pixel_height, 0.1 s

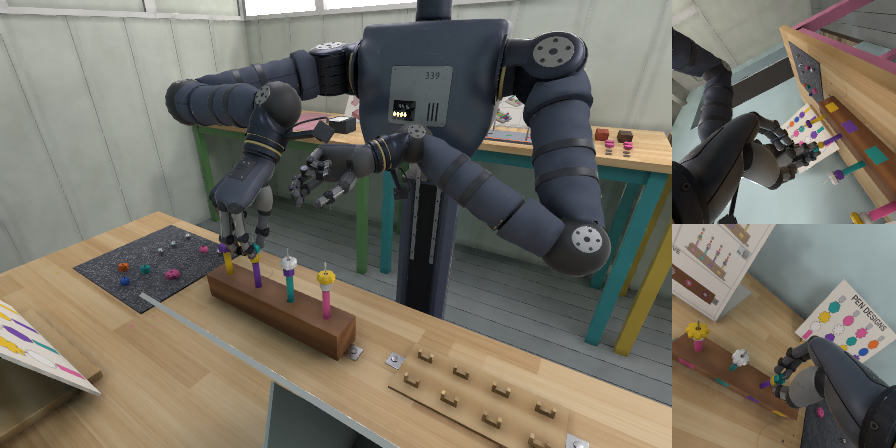R -139 285 488, 0 100 0, -56 0 -83, 13, tips 14 31 125, 25 60 126, 6 59 126, -10 43 56, -22 41 51. L -52 239 561, -54 26 -80, 83 0 -56, 28, tips 15 -25 124, 24 -69 126, 6 -68 125, -10 -40 66, -21 -39 60. Base. Camera 407, -1 46 89, 100 3 0

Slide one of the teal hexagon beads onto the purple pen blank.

R250236138500500500508t500495500i500506500m500507500r500500501l501499501 L308198169t500500500i500500500m500500500r500500500l500500500 B500500500
